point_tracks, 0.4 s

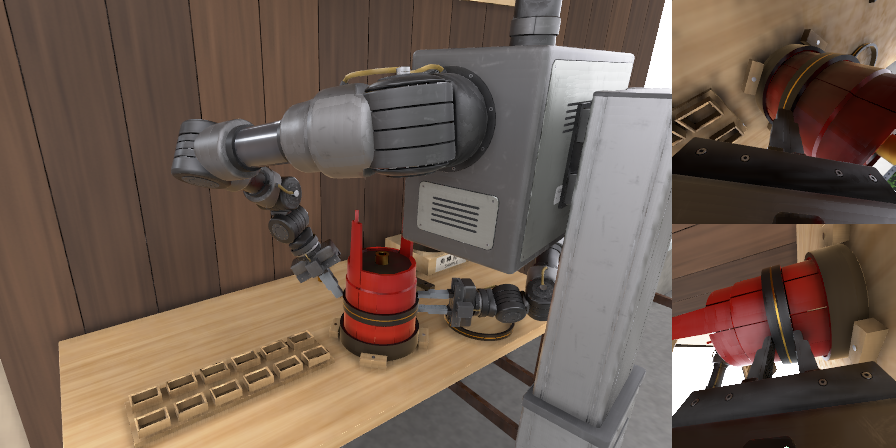R 208 189 1014, -100 -2 2, -1 94 34, 27. L 3 164 1012, 53 80 28, 85 -49 -21, 0. Base. Camera 631, 0 -94 -35
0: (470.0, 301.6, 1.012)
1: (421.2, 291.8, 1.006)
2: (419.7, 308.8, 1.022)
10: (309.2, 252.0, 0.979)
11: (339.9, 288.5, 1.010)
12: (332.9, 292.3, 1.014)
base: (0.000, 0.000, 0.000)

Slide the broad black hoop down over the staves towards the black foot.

0: (474.9, 302.0, 1.013)
1: (426.2, 290.2, 1.005)
2: (424.4, 312.4, 1.027)
10: (290.9, 259.0, 0.906)
11: (336.1, 279.2, 0.958)
12: (320.3, 294.3, 0.966)
